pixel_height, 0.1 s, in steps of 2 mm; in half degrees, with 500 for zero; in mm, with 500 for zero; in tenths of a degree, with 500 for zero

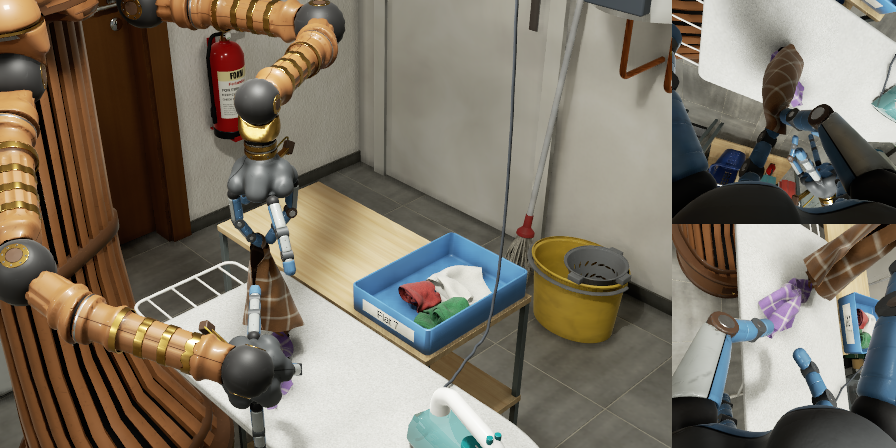R -164 1111 1324, -3 64 76, 100 0 5, 45, tips 0 -32 178, 146 0 157, 0 32 179, -146 0 157. L -153 947 1524, 0 100 0, 93 0 36, 0, tips 0 6 176, 139 0 161, 1 -12 178, -140 0 160. Base. Camera 2124, -1 52 86, 100 2 0

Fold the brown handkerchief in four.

R258371507500500500500t500500500i499500500m499501500r500500500 L266237588t500496497i501500499m500511493r499499499 B500500500
